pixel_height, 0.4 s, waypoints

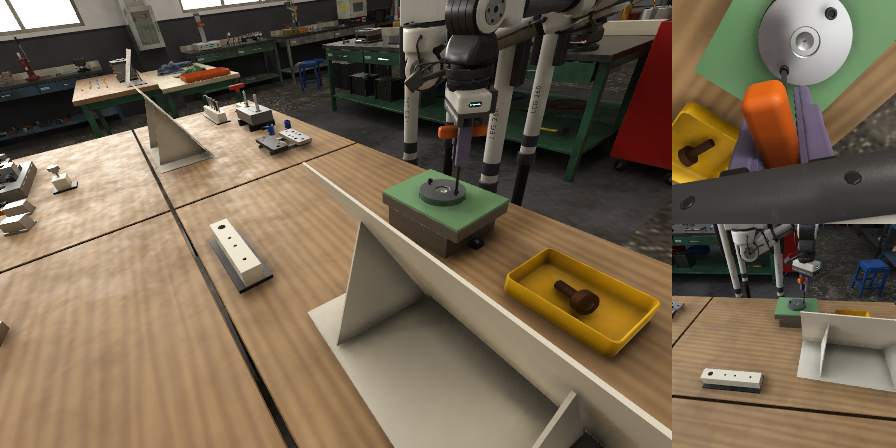R 198 255 556, 0 100 0, 9 0 100, 17. Base. Camera 429, -6 56 83, 99 11 0

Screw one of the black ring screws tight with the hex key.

R459158168500491500483 B500500500
